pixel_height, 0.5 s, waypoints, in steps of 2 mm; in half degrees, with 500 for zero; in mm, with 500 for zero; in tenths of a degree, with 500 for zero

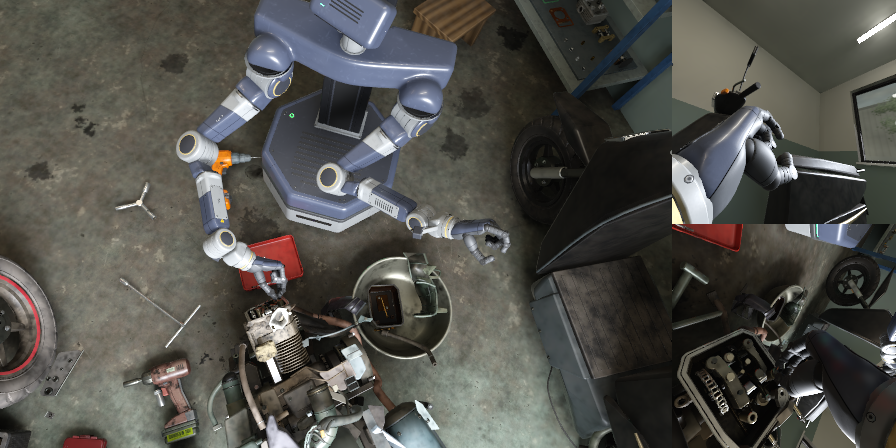R -28 1280 282, 40 42 -81, 73 40 56, 0, tips 14 39 124, 23 59 125, 6 47 122, -10 43 56, -22 42 51. L 512 964 316, 57 -4 -82, -40 86 -32, 12, tips 18 -28 106, 17 -66 108, 6 -43 74, -10 -40 66, -22 -39 60. Base. Camera 1641, 10 92 37, 99 -11 0

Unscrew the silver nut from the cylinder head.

R276294179455451595500t504516494i498489496m500500500r500500500l501499501 L500257338500500500501t500500500i500500500m500499499r500500500l500500500 B500500499
